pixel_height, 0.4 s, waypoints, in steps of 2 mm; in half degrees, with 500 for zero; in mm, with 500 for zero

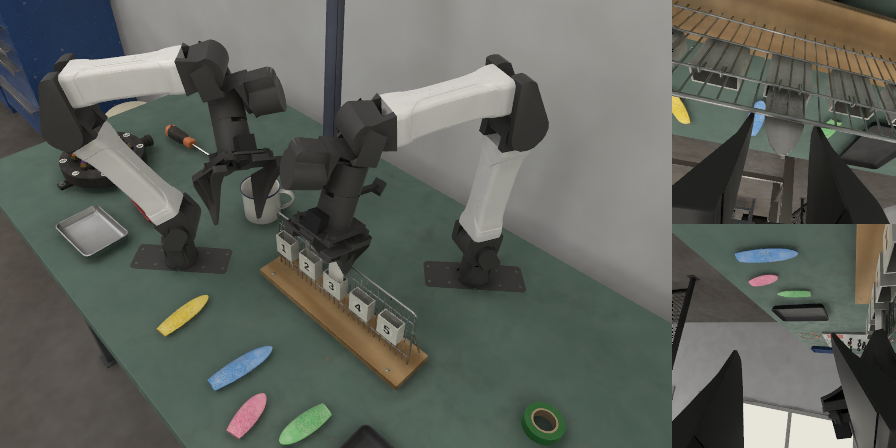R -158 577 645, 21 69 -69, 82 26 51, 75. L 9 627 591, -24 95 -22, 72 2 -69, 48. Camera 1633, 1 68 73, 100 -1 0

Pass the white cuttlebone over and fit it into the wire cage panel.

R236214528500500500500 L332245520499500504504
